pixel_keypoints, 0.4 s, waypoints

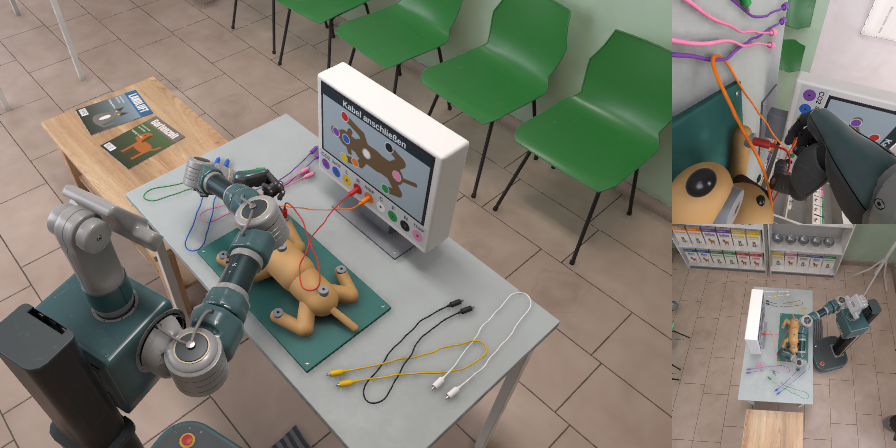R -154 -51 1550, 71 71 2, 60 -62 51, 13, tips 18 27 106, 17 67 108, 6 44 74, -10 40 66, -21 40 59. Base. Camera 1209, 0 -67 -74

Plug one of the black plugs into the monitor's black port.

R413394441429463447443451446t500500500i500500501m500500500r500500499l500500500 B500500500
